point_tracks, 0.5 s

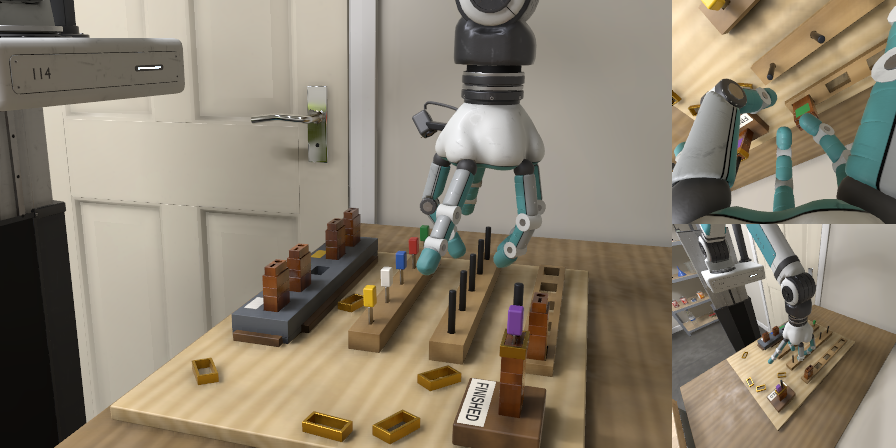R 152 24 733, 0 97 26, 94 9 -32, 35, tips 0 -25 146, 113 -37 129, 15 21 146, -15 21 146, -110 -36 132. Base. Camera 343, -1 -97 -25
0: (489.0, 130.2, 0.702)
1: (455.7, 243.7, 0.742)
2: (509.4, 248.9, 0.724)
3: (0.000, -0.025, 0.146)
4: (0.113, -0.037, 0.129)
5: (0.015, 0.021, 0.146)
6: (-0.015, 0.021, 0.146)
7: (-0.110, -0.036, 0.132)
base: (0.000, 0.000, 0.000)

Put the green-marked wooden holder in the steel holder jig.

0: (550.4, 160.0, 0.689)
1: (514.0, 274.1, 0.729)
2: (570.1, 279.8, 0.711)
5: (0.016, 0.021, 0.146)
7: (-0.113, -0.037, 0.129)
